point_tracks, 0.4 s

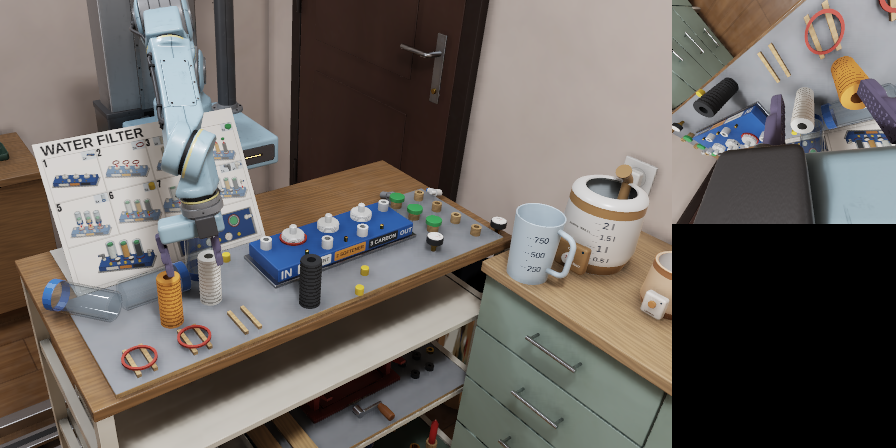R -208 59 1106, 14 90 42, -96 23 -17, 72. Base. Camera 1584, 5 -86 -51
0: (198.3, 193.3, 1.056)
1: (240.4, 251.0, 1.114)
2: (187.5, 263.6, 1.098)
base: (0.000, 0.000, 0.000)

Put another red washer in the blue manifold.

0: (194.6, 239.4, 1.081)
1: (229.5, 290.2, 1.156)
2: (186.4, 312.8, 1.099)
